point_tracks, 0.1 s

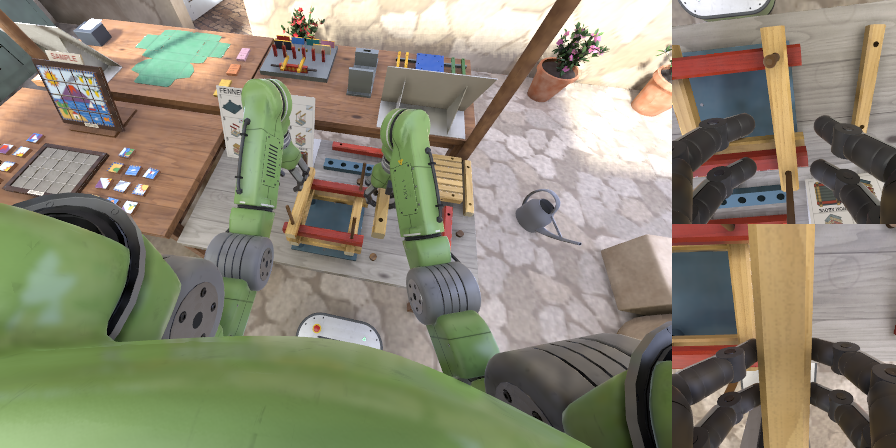R 135 -72 700, 0 43 90, 98 17 -8, 27, tips 19 -21 145, 18 22 146, -18 22 145, -18 -21 146. L -136 -125 699, -1 44 90, -95 -29 13, 41, tips 19 28 146, 18 -29 147, -18 -29 146, -18 29 146. Base. Camera 913, 0 -44 -90
0: (390.3, 172.2, 0.592)
1: (373.7, 196.7, 0.702)
2: (390.0, 199.4, 0.698)
3: (0.019, -0.021, 0.145)
4: (0.018, 0.022, 0.146)
5: (-0.018, 0.022, 0.145)
6: (-0.018, -0.021, 0.146)
10: (279.6, 149.7, 0.591)
11: (277.9, 176.7, 0.703)
12: (297.6, 182.4, 0.694)
13: (0.019, 0.028, 0.146)
14: (0.018, -0.029, 0.147)
15: (-0.018, -0.029, 0.146)
16: (-0.018, 0.029, 0.146)
base: (0.000, 0.000, 0.000)

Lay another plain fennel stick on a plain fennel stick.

0: (373.6, 161.4, 0.579)
1: (361.8, 188.6, 0.688)
2: (373.0, 190.5, 0.685)
3: (0.019, 0.009, 0.130)
4: (0.018, -0.022, 0.120)
5: (-0.018, -0.021, 0.120)
6: (-0.018, 0.022, 0.120)
10: (279.5, 149.7, 0.591)
11: (277.9, 176.7, 0.703)
12: (297.6, 182.4, 0.694)
16: (-0.018, 0.028, 0.146)
